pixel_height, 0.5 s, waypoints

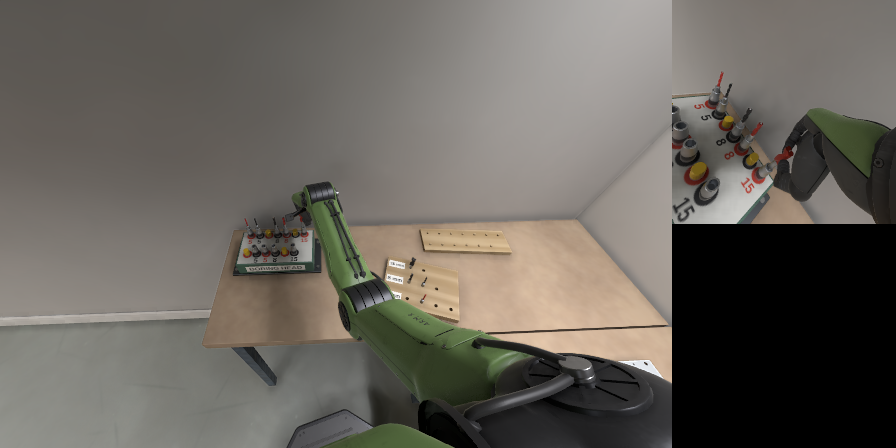R -104 619 566, -1 100 7, -46 -7 89, 2, tips 17 34 107, 19 57 108, 6 45 63, -10 43 56. Base. Head -17 49. Camera 755, 0 75 66, 100 0 0

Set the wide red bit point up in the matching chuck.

R303219131500500500498t500505498i500496498m500500500r500500501 B500500500 E501500
